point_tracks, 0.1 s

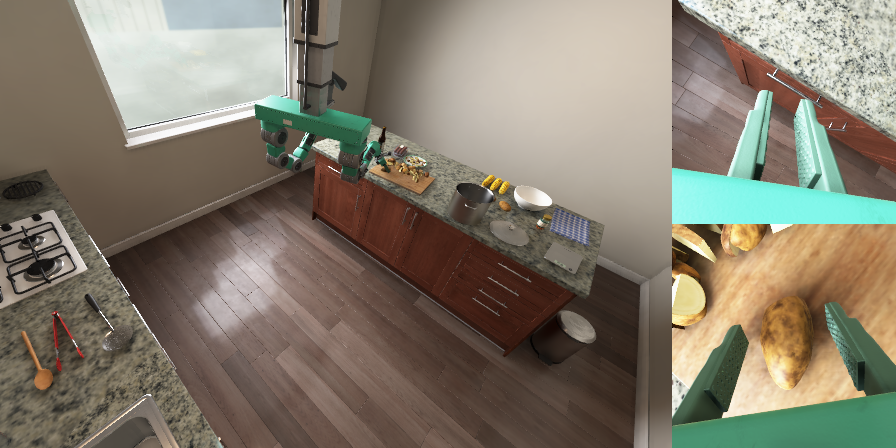R 412 -442 2248, 55 54 64, 18 67 -72, 73. L -61 -679 2145, 17 23 96, 91 34 -25, 22. Base. Camera 2066, 10 -74 -66
0: (379.6, 157.7, 2.172)
1: (384.5, 165.0, 2.282)
2: (388.2, 171.0, 2.215)
10: (323.7, 125.5, 2.030)
11: (329.4, 135.1, 2.140)
12: (324.5, 133.7, 2.150)
base: (0.000, 0.000, 0.000)

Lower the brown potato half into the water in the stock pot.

0: (379.7, 157.6, 2.172)
1: (385.2, 165.9, 2.270)
2: (387.6, 169.9, 2.227)
10: (323.7, 125.5, 2.030)
11: (329.5, 135.1, 2.140)
12: (324.5, 133.6, 2.150)
